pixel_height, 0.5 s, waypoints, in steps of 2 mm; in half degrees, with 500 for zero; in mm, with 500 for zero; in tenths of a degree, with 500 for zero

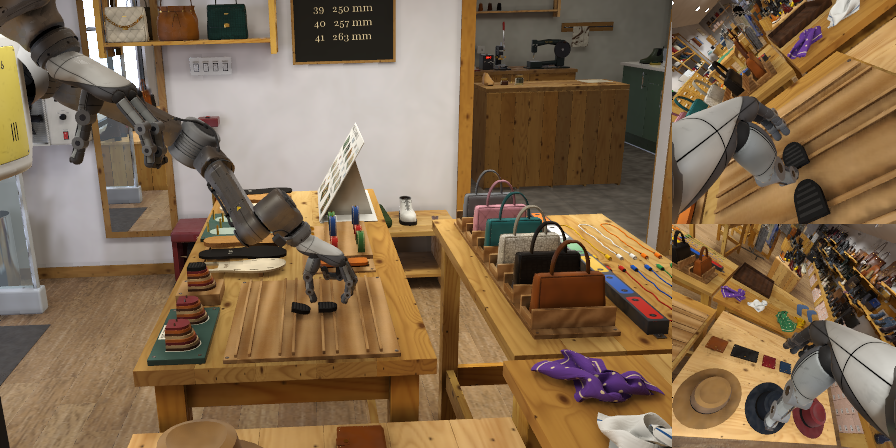R -312 184 961, 0 100 0, 98 0 -22, 104, tips 9 -10 133, 25 112 135, 7 113 135, -11 113 131. L -32 613 1454, 0 100 0, -100 0 -5, 53, tips 13 -16 134, 26 -85 135, 7 -86 135, -11 -43 71. Base. Camera 1521, -1 29 96, 100 3 0

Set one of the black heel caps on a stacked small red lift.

R117154669 L327302446500502500490t501495500i500505500m500505500r500500499 B500500500
